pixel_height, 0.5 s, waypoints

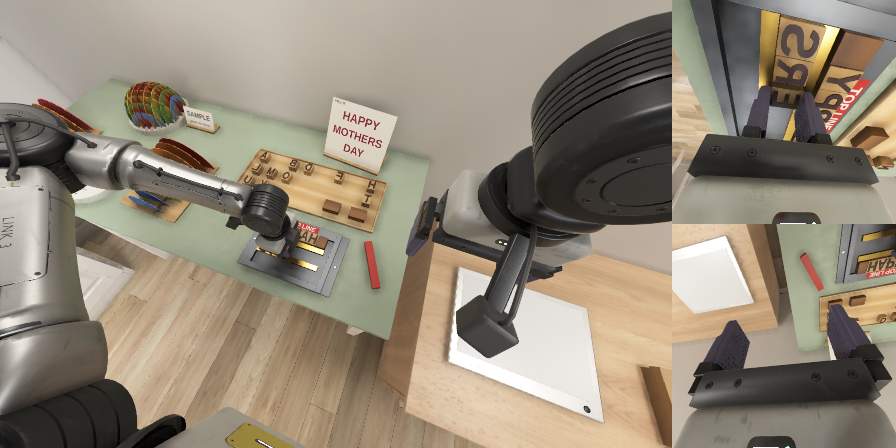R 146 249 94, 0 100 0, -93 0 36, 94. L -131 531 222, 0 100 0, 35 0 94, 31. Camera 568, 0 88 47, 100 0 0

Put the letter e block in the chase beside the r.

R458252318 L283244031500500500515
